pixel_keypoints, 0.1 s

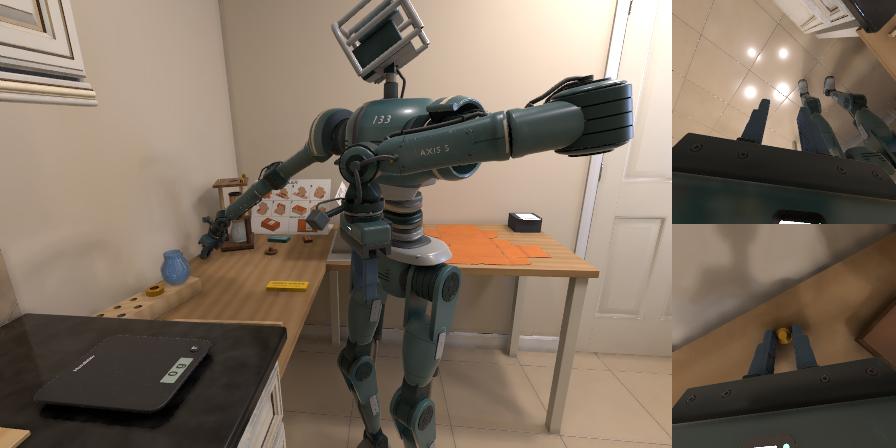R -567 134 1481, -52 73 44, 40 -25 88, 22. L 49 106 586, 4 96 28, -29 -25 92, 37. Base. Camera 536, -3 -96 -28

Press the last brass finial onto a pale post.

R379515500368546507371543493 L526490500 B500500500
